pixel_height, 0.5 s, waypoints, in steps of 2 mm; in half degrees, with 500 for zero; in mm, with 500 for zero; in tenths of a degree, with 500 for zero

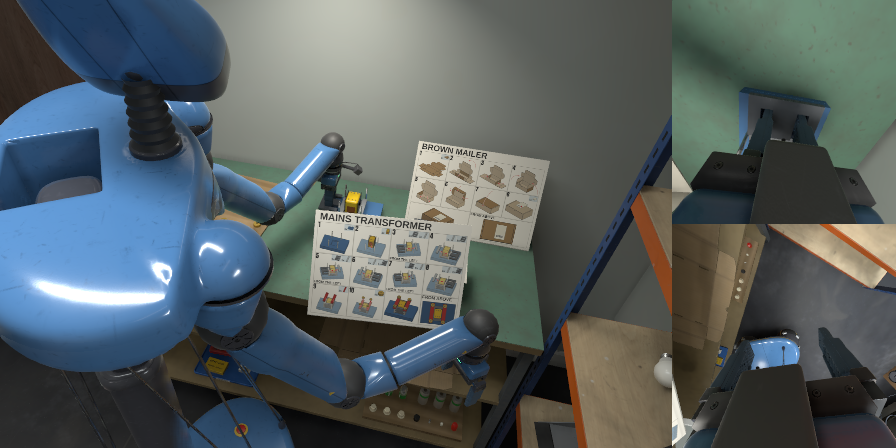R 344 1045 628, 0 100 0, 38 0 -93, 94. L 20 1014 1304, -1 100 0, 23 0 97, 32. Base. Camera 1936, 3 65 76, 100 -4 0

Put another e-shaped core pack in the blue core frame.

R458381446 L335200460500500500469 B500500500
